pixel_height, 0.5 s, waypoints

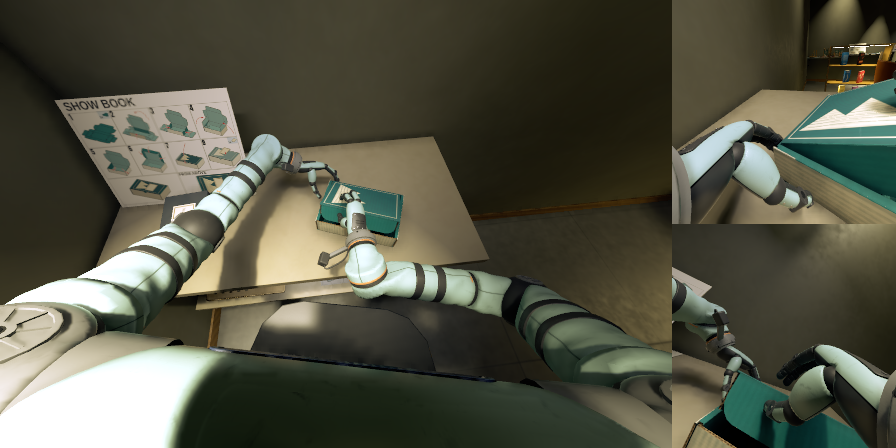R 11 481 306, -32 69 65, 23 -61 76, 31, tips 13 19 104, 18 62 106, 4 63 106. L -30 563 429, 44 74 -51, -75 0 -66, 60, tips 13 -3 105, 18 -76 106, 3 -76 105. Base. Head 6 56. Camera 603, -1 88 47, 100 1 0

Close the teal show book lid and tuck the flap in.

R341203122501500500487t498503500i500500500m500500500 L327188039500501500485t500500500i501508500 B500500500
